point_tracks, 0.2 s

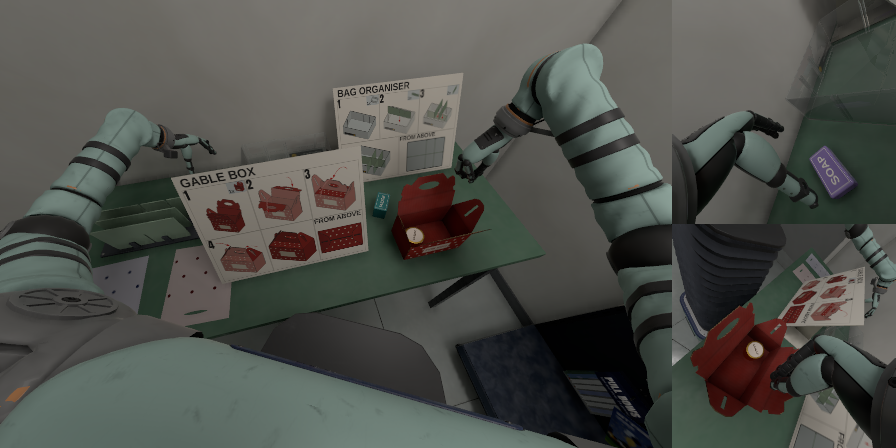R 305 -105 505, 29 49 82, -95 24 19, 0, tips 12 33 105, 18 40 105, 3 41 105. L -414 -193 694, 1 54 84, -35 79 -50, 81, tips 12 10 103, 18 -89 104, 3 -89 105. Base. Camera 609, -1 -54 -84
0: (483.9, 132.6, 0.406)
1: (474.9, 175.2, 0.503)
2: (465.4, 177.6, 0.507)
3: (0.012, 0.033, 0.105)
4: (0.018, 0.040, 0.105)
5: (0.003, 0.041, 0.105)
10: (178.1, 125.8, 0.593)
11: (190.5, 171.8, 0.669)
12: (211.6, 150.5, 0.719)
13: (0.012, 0.010, 0.103)
14: (0.018, -0.089, 0.104)
15: (0.003, -0.089, 0.105)
base: (0.000, 0.000, 0.000)

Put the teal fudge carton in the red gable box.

0: (483.8, 132.6, 0.407)
1: (474.8, 175.1, 0.503)
2: (465.4, 177.5, 0.507)
3: (0.013, 0.037, 0.103)
4: (0.018, 0.040, 0.104)
5: (0.003, 0.041, 0.104)
10: (178.3, 125.8, 0.594)
11: (190.6, 171.7, 0.670)
12: (211.7, 150.5, 0.720)
14: (0.018, -0.090, 0.104)
15: (0.003, -0.090, 0.105)
base: (-0.001, 0.000, 0.000)
